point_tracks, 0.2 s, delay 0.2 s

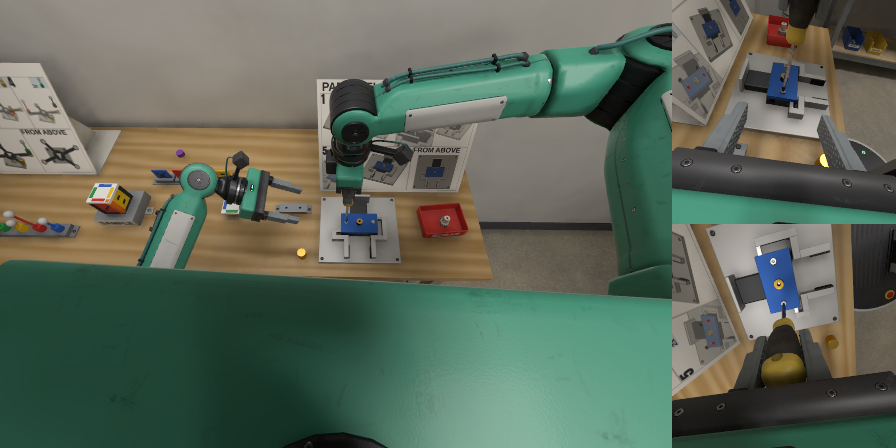R 27 -72 578, 1 45 90, -7 89 -44, 33. L -99 -47 636, 90 20 39, -1 89 -45, 74. Base. Head 4 63. Camera 676, 0 -45 -89
0: (349.9, 152.9, 0.471)
1: (348.0, 180.5, 0.590)
2: (346.9, 200.5, 0.566)
10: (242.9, 190.9, 0.589)
11: (292.6, 220.8, 0.615)
12: (295.7, 187.2, 0.657)
base: (0.000, 0.000, 0.000)
head: (0.062, 1.100)

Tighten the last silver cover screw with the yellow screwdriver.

0: (360.2, 144.5, 0.451)
1: (353.6, 181.4, 0.563)
2: (358.4, 188.3, 0.554)
10: (242.7, 191.3, 0.586)
11: (292.5, 221.3, 0.613)
12: (295.6, 187.5, 0.655)
head: (0.060, 1.098)
